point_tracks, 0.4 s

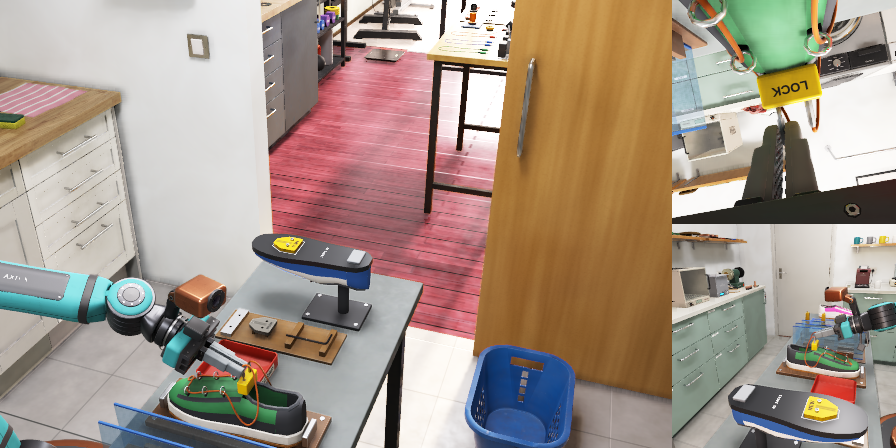R -174 255 1260, 88 47 -8, 33 -47 82, 5. Camera 1851, 0 -87 -50
0: (179.1, 333.7, 1.270)
1: (234.0, 371.1, 1.250)
2: (240.2, 362.3, 1.270)

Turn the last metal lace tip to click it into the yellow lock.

0: (180.3, 341.4, 1.279)
1: (235.3, 378.1, 1.261)
2: (240.3, 370.9, 1.277)
